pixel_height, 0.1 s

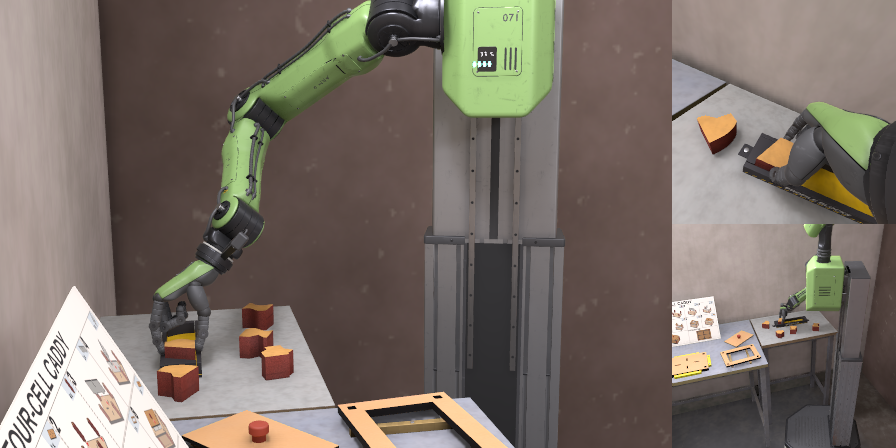R -259 431 1335, 5 97 -25, -99 0 -16, 27, tips 15 18 124, 15 76 126, 6 45 63, -10 43 56. Base. Camera 474, 0 17 98, 100 1 0

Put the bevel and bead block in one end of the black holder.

R179343043500500500486t500505500i501495500m500500500r500500500 B500500500
